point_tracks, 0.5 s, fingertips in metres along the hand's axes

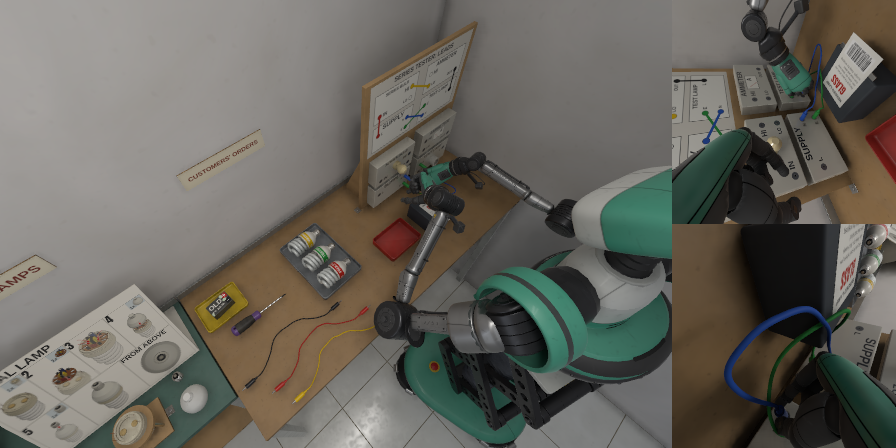R 368 -195 1309, -23 -28 93, -78 62 -1, 0, tips 8 36 124, 16 56 126, 6 45 63, -10 43 56, -22 42 51. L 227 -90 1027, -61 12 78, -53 68 -51, 14, tips 15 -26 124, 15 -68 125, 7 -43 74, -10 -40 66, -21 -39 60. Base. Camera 1053, -4 -55 -84
0: (442.0, 179.2, 1.197)
1: (428.0, 173.2, 1.309)
2: (424.1, 176.3, 1.309)
3 thumb: (0.008, 0.036, 0.124)
4 index: (0.016, 0.056, 0.126)
5 middle: (0.006, 0.045, 0.063)
6 ring: (-0.010, 0.043, 0.056)
7 little: (-0.022, 0.042, 0.051)
10: (439.1, 186.7, 0.933)
11: (404.2, 197.9, 1.018)
12: (408.7, 191.1, 1.035)
13 thumb: (0.015, -0.026, 0.124)
14 index: (0.015, -0.068, 0.125)
15 middle: (0.007, -0.043, 0.074)
16 ring: (-0.010, -0.040, 0.066)
17 little: (-0.021, -0.039, 0.060)
base: (0.000, 0.000, 0.000)

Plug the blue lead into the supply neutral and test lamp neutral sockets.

0: (441.0, 179.0, 1.201)
1: (427.0, 173.1, 1.313)
2: (423.2, 176.1, 1.313)
3 thumb: (0.016, 0.049, 0.121)
4 index: (0.019, 0.039, 0.121)
7 little: (-0.021, 0.041, 0.052)
10: (439.2, 186.6, 0.933)
11: (404.3, 197.8, 1.018)
12: (408.8, 191.0, 1.036)
17 little: (-0.021, -0.039, 0.059)
